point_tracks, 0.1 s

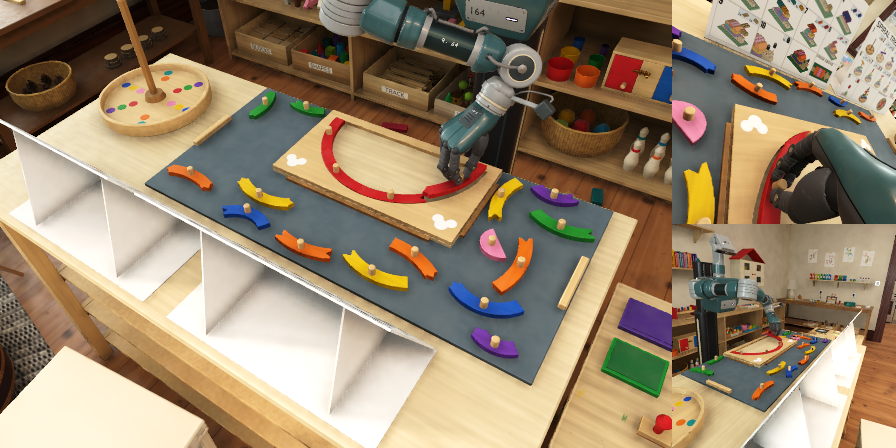R 244 -97 1054, 7 69 72, -91 34 -25, 6, tips 15 37 125, 24 58 125, 6 59 126, -10 40 63, -22 39 57. Base. Camera 780, -6 -68 -73
0: (467.5, 122.1, 0.968)
1: (466.6, 171.1, 1.058)
2: (455.1, 175.4, 1.051)
3: (0.015, 0.037, 0.125)
4: (0.024, 0.058, 0.125)
5: (0.006, 0.059, 0.126)
6: (-0.010, 0.040, 0.063)
7: (-0.022, 0.039, 0.057)
base: (0.000, 0.000, 0.000)

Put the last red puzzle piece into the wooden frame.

0: (467.6, 126.9, 0.973)
1: (465.0, 175.1, 1.063)
2: (456.2, 178.4, 1.058)
3: (0.015, 0.041, 0.124)
4: (0.023, 0.057, 0.125)
5: (0.006, 0.056, 0.125)
7: (-0.021, 0.039, 0.056)
